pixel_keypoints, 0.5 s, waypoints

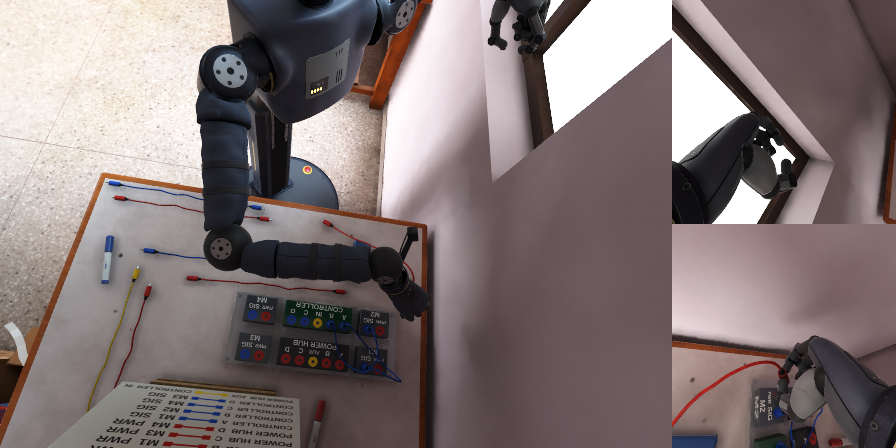R 168 184 879, -11 29 95, 83 55 -7, 3, tips 18 34 106, 19 58 108, 7 46 62, -10 43 56, -22 42 51. L 335 -326 675, 17 69 71, -62 -49 62, 12, tips 17 -28 106, 17 -66 108, 6 -43 74, -10 -40 66, -21 -39 60. Base. Camera 1044, 16 -35 -92

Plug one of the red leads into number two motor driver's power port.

R552669525555644525558651524t501507497i501492495m500500500r500500500l500500500 L686139501665241503683247498t500500500i500500500m500500500r500500500l500500501 B500500500
